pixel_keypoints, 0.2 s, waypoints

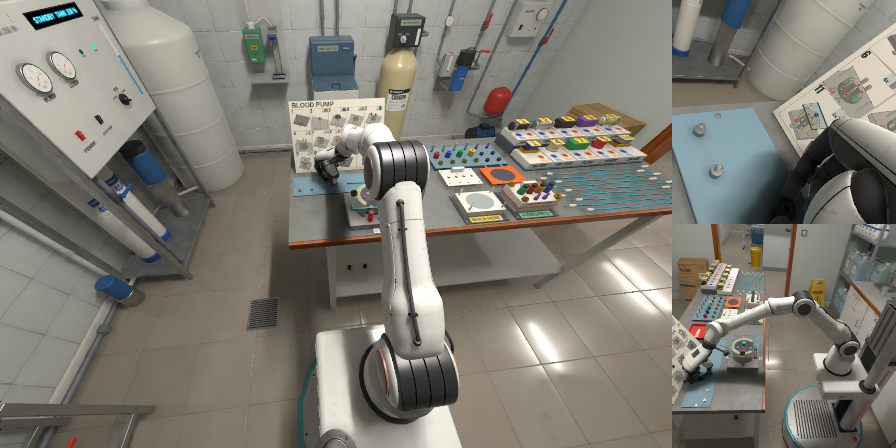R -43 -194 1024, 0 64 77, -65 -59 49, 7, tips 25 46 153, 25 86 156, 9 61 97, -14 57 87, -30 56 78. Base. Camera 671, 0 -64 -77

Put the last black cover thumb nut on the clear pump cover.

R489402500491436503489434497t501513495i502487494m500500496r500501496l500501497 B500500500
